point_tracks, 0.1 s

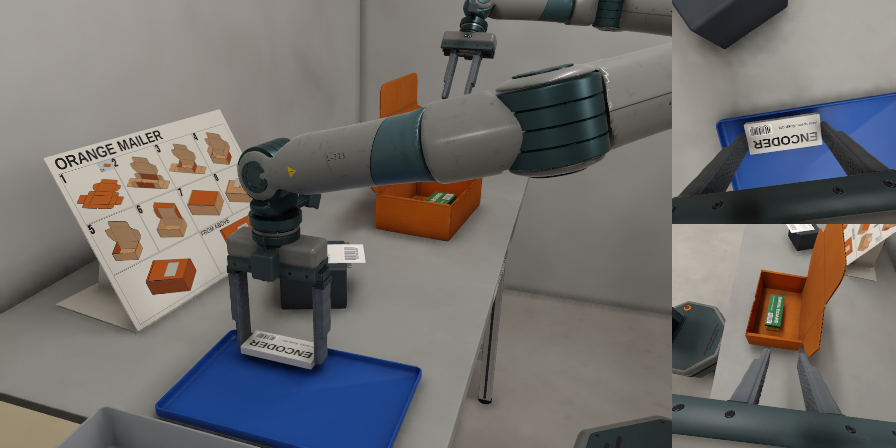R 298 -319 1526, -27 95 -17, -89 -18 42, 42. L -77 171 872, 1 93 37, 93 13 -34, 109. Base. Camera 1292, -1 -93 -37
0: (466.0, 51.3, 1.546)
1: (467.1, 96.0, 1.513)
2: (442.8, 93.8, 1.539)
10: (276.9, 267.2, 0.828)
11: (322.5, 352.5, 0.850)
12: (240.8, 334.9, 0.894)
base: (0.000, 0.000, 0.000)

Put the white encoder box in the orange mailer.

0: (466.2, 51.2, 1.545)
1: (467.3, 95.9, 1.512)
2: (442.9, 93.7, 1.539)
10: (288.4, 219.6, 0.834)
11: (331.7, 303.1, 0.862)
12: (253.6, 292.6, 0.894)
